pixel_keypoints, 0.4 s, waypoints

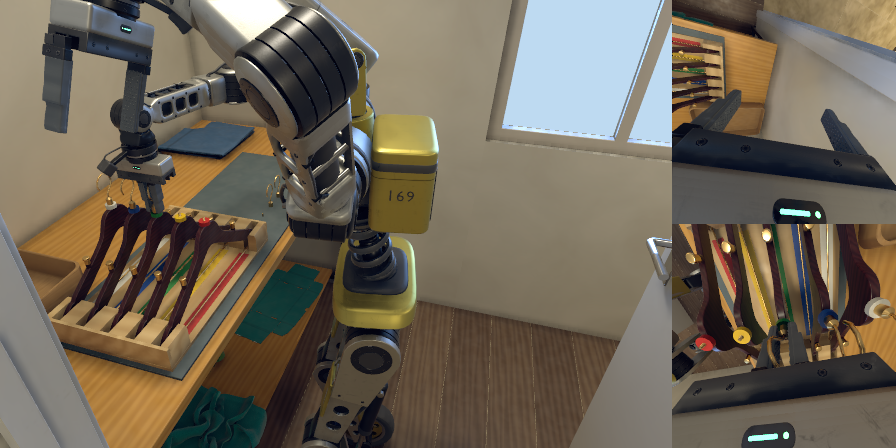R -401 -40 1053, 0 83 56, -96 -16 24, 13. L -277 -119 550, -22 95 24, -21 19 -96, 110. Base. Camera 1166, 0 -83 -56

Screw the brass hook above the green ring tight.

R307399500334476494305467506 L273183500 B500500500
